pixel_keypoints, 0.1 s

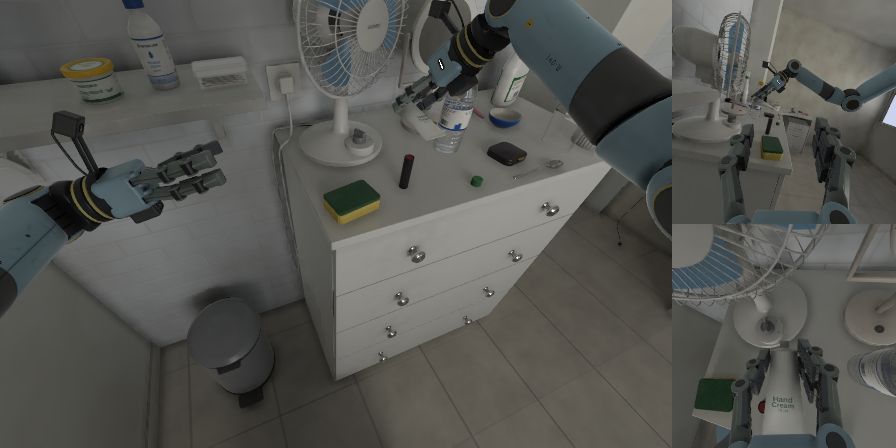R 141 -239 575, -45 21 87, 82 -30 49, 36. L -169 -94 398, 92 -37 11, 30 52 -80, 74. Head -21 46. Camera 1334, 0 -69 -72

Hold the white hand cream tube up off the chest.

R613249431552313435559313411 L292454492372418471379390486
